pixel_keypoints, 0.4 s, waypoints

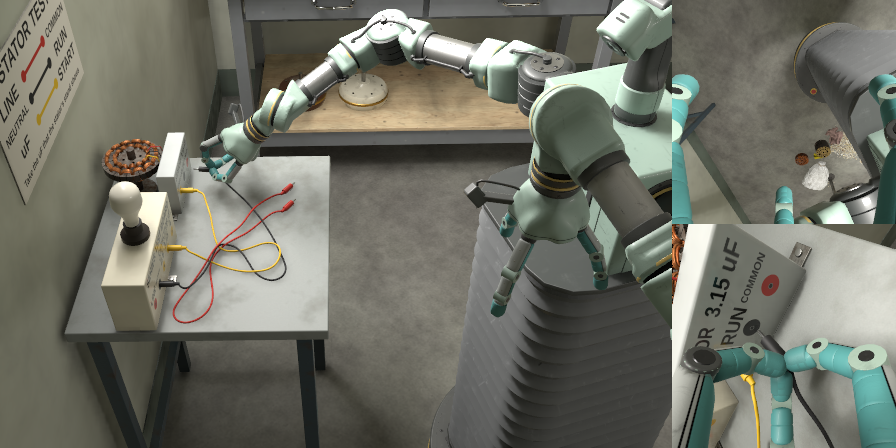R -283 -124 1742, -69 49 53, 72 55 44, 2, tips 0 -6 130, 9 3 133, -10 3 133. L 258 61 996, 2 73 69, -29 -65 70, 142, tips 0 82 147, 71 -41 147, -71 -41 147. Base. Camera 1160, -2 -73 -69

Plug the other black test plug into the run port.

R406374503369416501375421500t500503499i492497495m508498495 L713466499669507500728638500 B500500500
